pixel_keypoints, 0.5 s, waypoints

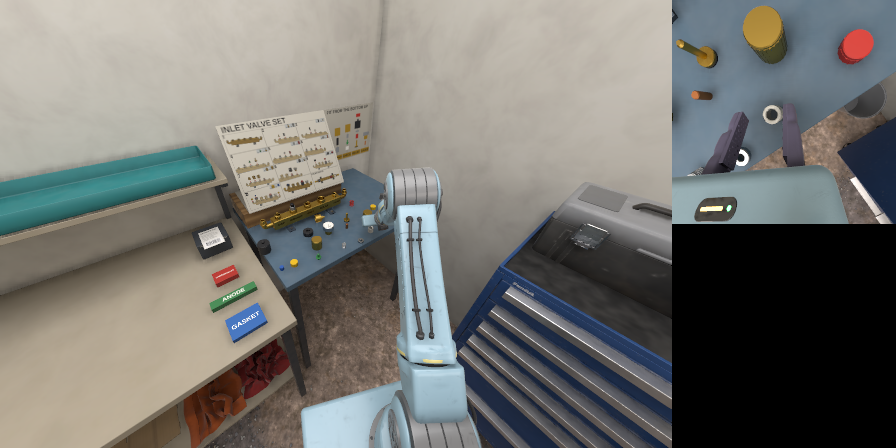R 171 -3 960, -12 21 97, 98 -12 15, 43. Head -13 38. Camera 1460, 0 -78 -62

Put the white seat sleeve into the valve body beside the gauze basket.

R546492511532503511542501509 E500499
